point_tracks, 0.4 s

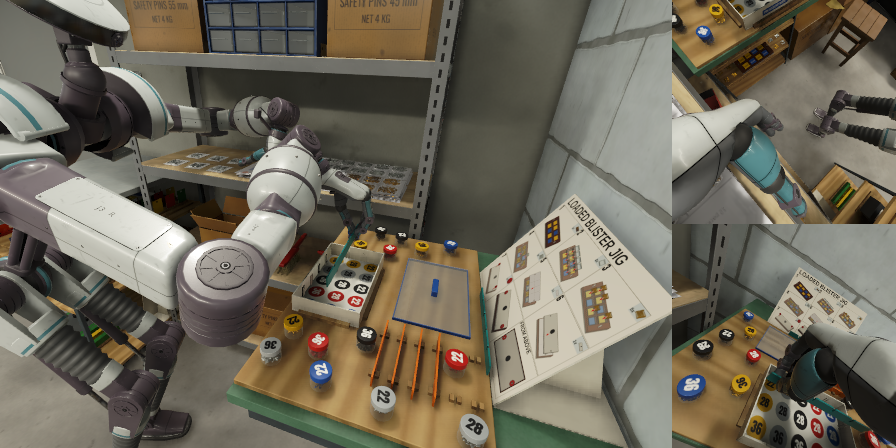R 50 9 859, 11 89 43, 94 5 -35, 0, tips 22 50 153, 34 68 154, 10 68 155. L -294 -155 1125, -76 52 40, -50 -85 16, 119, tips 21 14 152, 30 -130 154, 6 -130 154. Base. Camera 1352, 4 -90 -44
0: (349.7, 183.7, 0.807)
1: (350.4, 226.2, 0.863)
2: (357.6, 226.6, 0.856)
3: (0.022, 0.050, 0.153)
4: (0.034, 0.068, 0.154)
5: (0.010, 0.068, 0.155)
10: (274.2, 158.0, 1.078)
11: (241.7, 162.2, 1.136)
12: (259.8, 195.3, 1.114)
13: (0.021, 0.014, 0.152)
14: (0.030, -0.130, 0.154)
15: (0.006, -0.130, 0.154)
base: (0.000, 0.000, 0.000)

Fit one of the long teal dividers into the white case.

0: (341.3, 190.2, 0.815)
1: (341.8, 232.0, 0.870)
2: (348.9, 232.6, 0.863)
3: (0.024, 0.072, 0.144)
4: (0.032, 0.058, 0.151)
5: (0.008, 0.057, 0.149)
10: (274.2, 158.0, 1.078)
11: (241.7, 162.2, 1.137)
12: (259.7, 195.3, 1.114)
